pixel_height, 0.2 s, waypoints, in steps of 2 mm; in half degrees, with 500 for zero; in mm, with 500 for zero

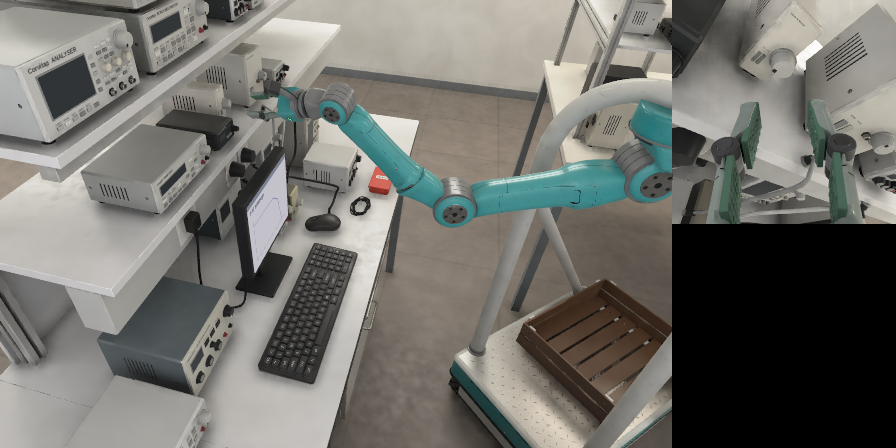R -189 520 1093, -87 24 43, 14 -71 69, 36. Camera 1842, 2 64 77, 100 -2 0

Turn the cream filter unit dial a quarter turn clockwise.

R253104661
